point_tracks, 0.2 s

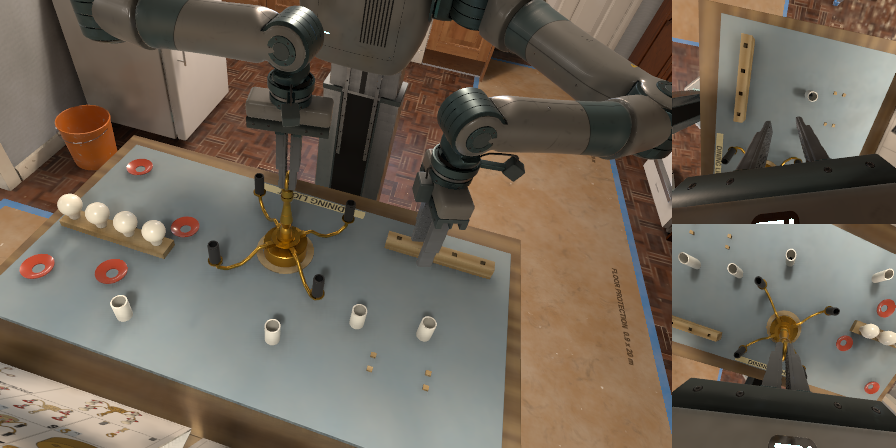R -86 -78 808, -10 67 73, -99 -14 -1, 7. L 149 40 785, -11 67 73, 5 74 -67, 44. Base. Camera 757, 10 -67 -73
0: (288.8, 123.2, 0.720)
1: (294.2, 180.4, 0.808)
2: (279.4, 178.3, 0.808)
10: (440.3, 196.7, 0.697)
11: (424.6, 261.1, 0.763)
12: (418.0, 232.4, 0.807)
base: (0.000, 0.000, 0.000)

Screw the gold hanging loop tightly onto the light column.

0: (288.8, 123.9, 0.720)
1: (291.0, 182.6, 0.805)
2: (282.8, 177.1, 0.812)
10: (440.3, 196.8, 0.697)
11: (424.6, 261.2, 0.763)
12: (418.0, 232.5, 0.807)
